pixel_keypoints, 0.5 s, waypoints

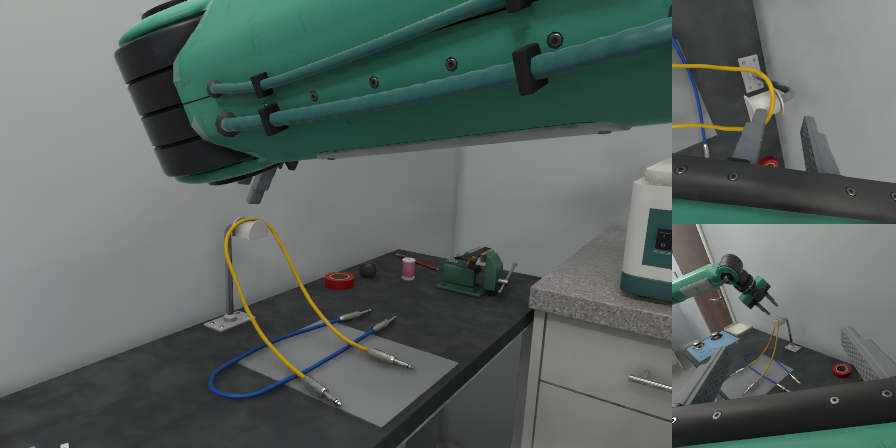R 368 -214 892, -99 8 -12, -14 -20 97, 110. L -128 -56 780, -40 74 54, -42 -67 61, 35. Camera 1199, 1 -98 -21

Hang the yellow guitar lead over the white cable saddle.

R778306500735310500695314500 L461249436420339457442394425
